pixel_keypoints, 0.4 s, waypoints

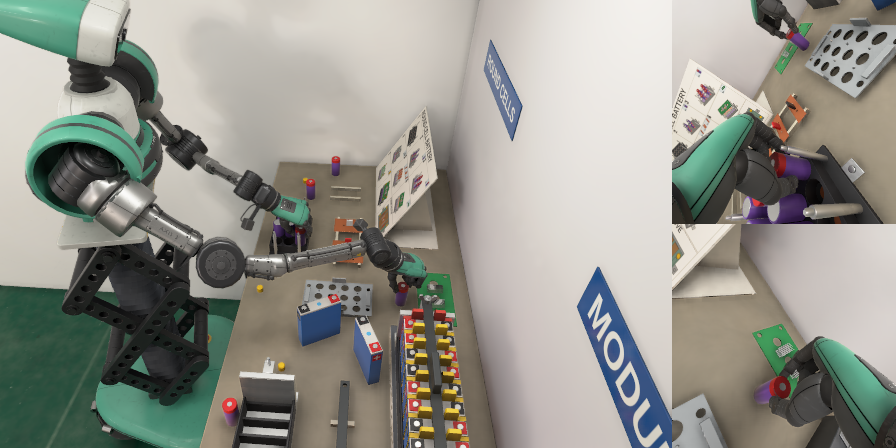R 170 156 1236, -1 76 65, 90 -28 34, 14, tips 15 27 124, 15 66 125, 7 45 63, -10 43 56, -22 42 51. L -98 29 1378, 14 55 82, -98 -7 21, 15, tips 12 -24 124, 16 -62 125, 7 -45 63, -10 -43 56, -22 -42 51. Base. Camera 1785, 1 -76 -65

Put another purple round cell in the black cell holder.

R571540500562593502569588498t501517495i502483495m500500500r500500500l500500500 L456483506461518505467519507t502482495i502518494m500500501r500500500l501501501 B500500500
